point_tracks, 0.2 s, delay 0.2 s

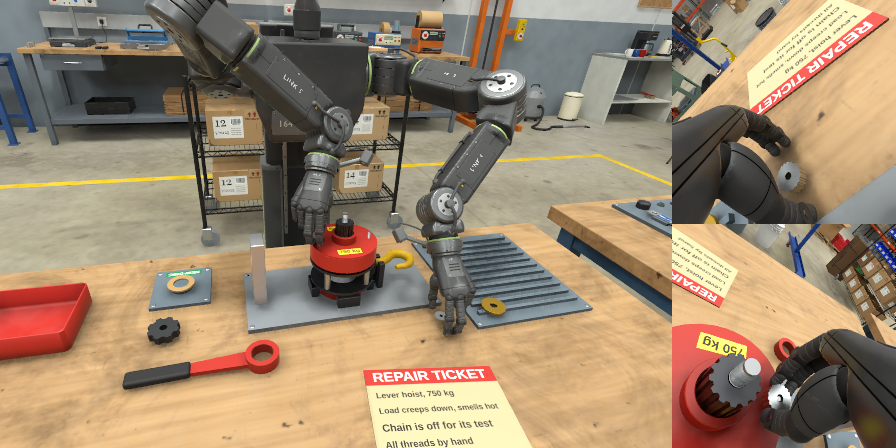R -33 22 722, -4 87 48, -25 46 -85, 18, tips 13 23 104, 20 54 105, 5 54 106, -9 34 52, -17 33 46. L 195 171 725, -4 87 48, -24 -48 84, 56, tips 13 -6 104, 20 -76 106, 5 -75 106, -8 -34 55, -18 -33 50. Base. Camera 508, 4 -87 -49
0: (318.8, 174.5, 0.664)
1: (320.2, 230.0, 0.738)
2: (314.2, 240.0, 0.706)
3: (0.013, 0.023, 0.104)
4: (0.020, 0.054, 0.105)
5: (0.005, 0.054, 0.106)
6: (-0.009, 0.034, 0.052)
7: (-0.017, 0.033, 0.046)
10: (452.1, 261.7, 0.667)
11: (430.6, 301.6, 0.757)
12: (450.0, 329.4, 0.693)
13: (0.013, -0.006, 0.104)
14: (0.020, -0.076, 0.106)
15: (0.005, -0.075, 0.106)
16: (-0.008, -0.034, 0.055)
17: (-0.018, -0.033, 0.050)
base: (0.000, 0.000, 0.000)

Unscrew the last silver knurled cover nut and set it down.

0: (318.2, 174.0, 0.664)
1: (315.4, 231.3, 0.732)
2: (317.8, 237.6, 0.712)
3: (0.014, 0.038, 0.100)
4: (0.020, 0.049, 0.104)
5: (0.005, 0.045, 0.102)
6: (-0.009, 0.033, 0.049)
7: (-0.018, 0.033, 0.044)
10: (464.4, 227.2, 0.647)
11: (441.0, 271.3, 0.741)
12: (461.5, 299.6, 0.670)
13: (0.012, -0.001, 0.105)
